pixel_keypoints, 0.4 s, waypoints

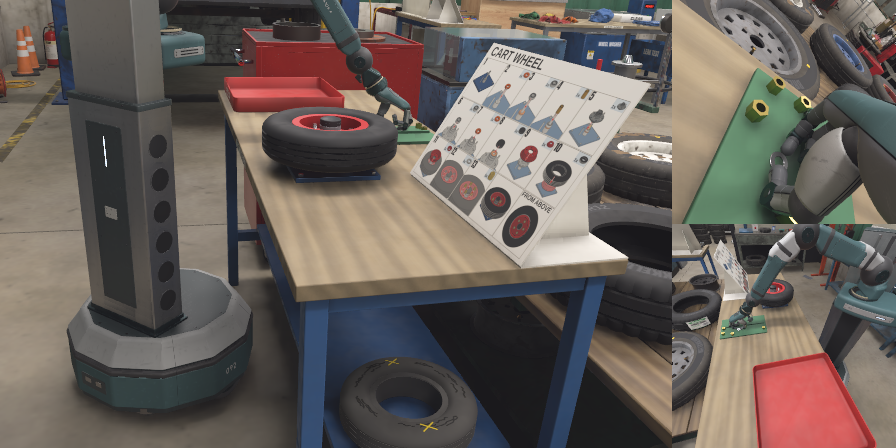R 172 -269 1839, -3 92 39, 100 2 3, 6, tips 18 31 107, 18 61 108, 7 44 69. Base. Camera 1261, 5 -92 -39

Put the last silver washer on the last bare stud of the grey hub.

R561282490555343490560344490t500503498i501494498m500500496 B500500500
